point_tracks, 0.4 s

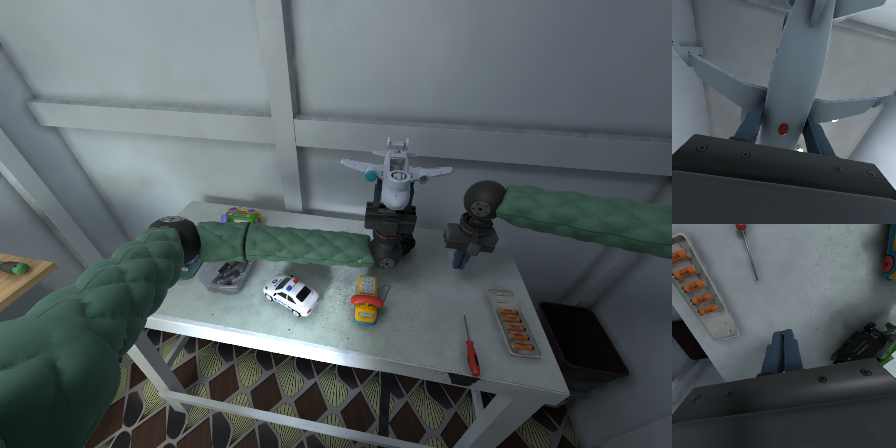R 331 107 734, 0 77 64, -99 -10 13, 4. L 122 -89 559, -1 -77 -64, -99 -10 13, 51. Base. Head 9 39. Camera 685, 0 -77 -64
0: (471.7, 229.3, 0.658)
1: (462.3, 263.3, 0.733)
2: (453.0, 262.2, 0.736)
10: (387.6, 224.4, 0.636)
11: (377.0, 178.3, 0.564)
12: (412.1, 181.0, 0.555)
base: (0.000, 0.000, 0.000)
head: (0.164, 0.681)

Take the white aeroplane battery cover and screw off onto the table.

0: (450.4, 257.4, 0.713)
1: (443.0, 286.3, 0.789)
2: (435.8, 285.4, 0.791)
10: (387.6, 224.3, 0.636)
11: (379.5, 178.3, 0.563)
12: (409.7, 180.7, 0.555)
